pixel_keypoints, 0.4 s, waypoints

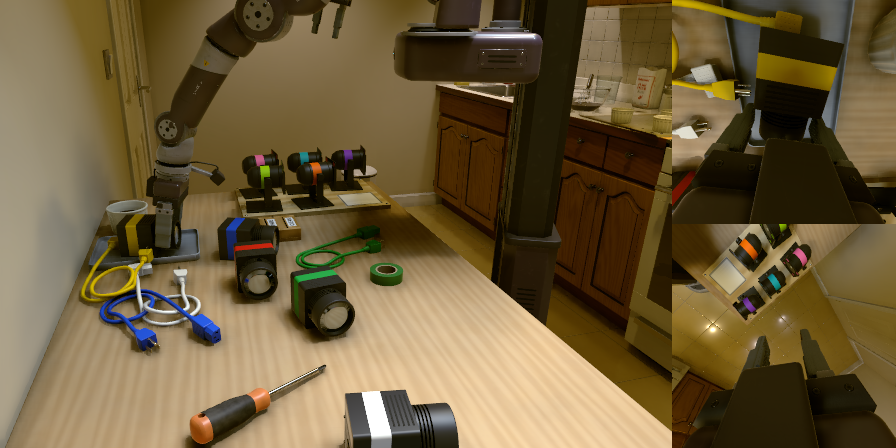R -28 -508 1393, -22 91 35, -95 -28 12, 46. L -347 19 1094, -17 93 34, -4 -35 94, 78. Base. Camera 434, 0 -94 -35

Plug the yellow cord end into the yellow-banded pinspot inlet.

R498143500 L342356464344434467332455464 B500500500
